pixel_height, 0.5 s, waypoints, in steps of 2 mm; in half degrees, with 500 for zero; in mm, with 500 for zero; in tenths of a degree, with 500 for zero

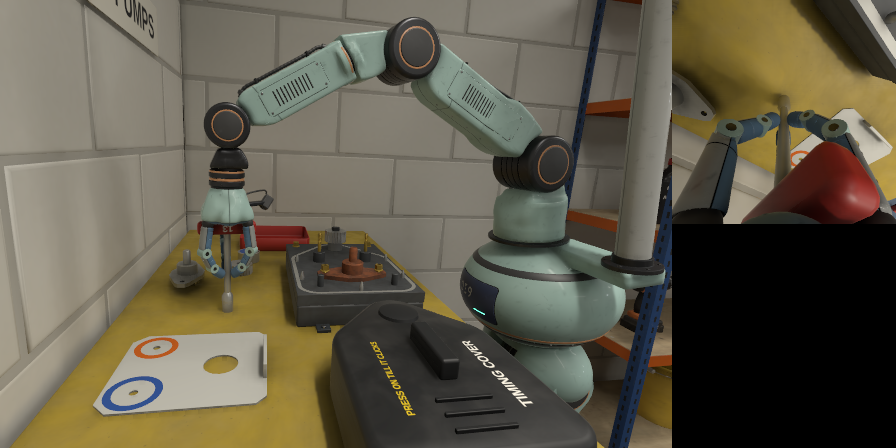R -185 230 651, -1 100 1, 36 1 -93, 11, tips 0 -14 146, 12 6 146, -12 6 146. Base. Camera 1161, 1 21 98, 100 -5 0

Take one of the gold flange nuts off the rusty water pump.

R226267466500500500507t500497501i502502501m496502501 B500500500
